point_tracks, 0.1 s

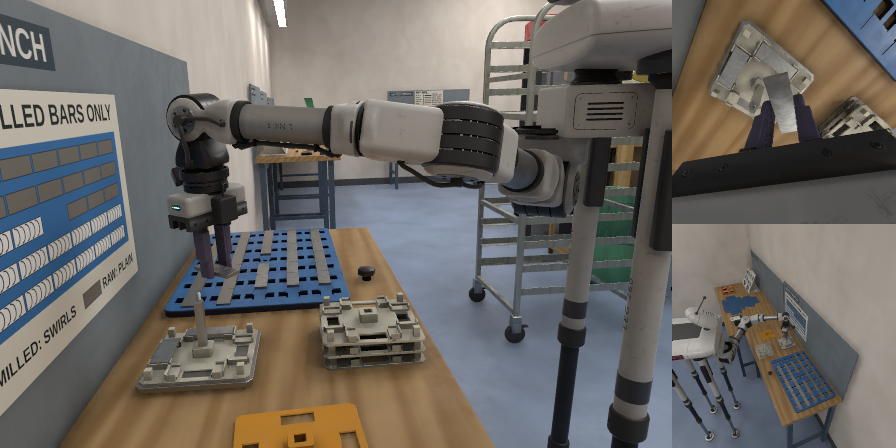R -184 65 743, 5 96 28, 57 -26 78, 24. Base. Camera 377, -3 -97 -24
0: (205.7, 188.9, 0.709)
1: (204.0, 270.2, 0.725)
2: (226.0, 260.8, 0.760)
base: (0.000, 0.000, 0.000)

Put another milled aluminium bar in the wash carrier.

0: (193.3, 190.2, 0.668)
1: (194.9, 275.5, 0.687)
2: (211.5, 266.5, 0.718)
